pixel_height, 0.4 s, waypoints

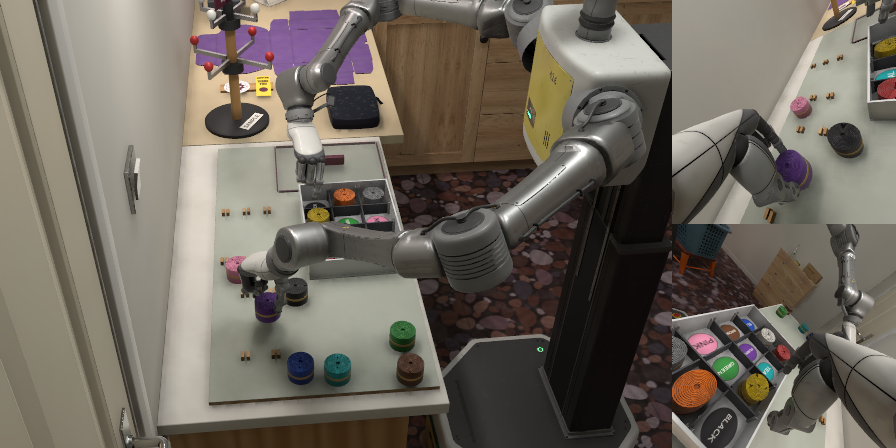R -55 1095 1524, -8 99 -11, 30 -8 -95, 39, tips 12 12 134, 16 89 136, 7 47 80, -11 43 71. L -134 1127 1181, 0 100 -1, 79 0 -62, 29, tips 13 -18 134, 17 -80 135, 7 -47 73, -11 -43 65. Base. Camera 1217, 0 62 78, 100 0 0

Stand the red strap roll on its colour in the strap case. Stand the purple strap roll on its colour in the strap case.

R301167128511529489499t500500500i500500500m500500500r500501500 L290263119500500500485t501483497i502517497m500499496r500498496 B500500500
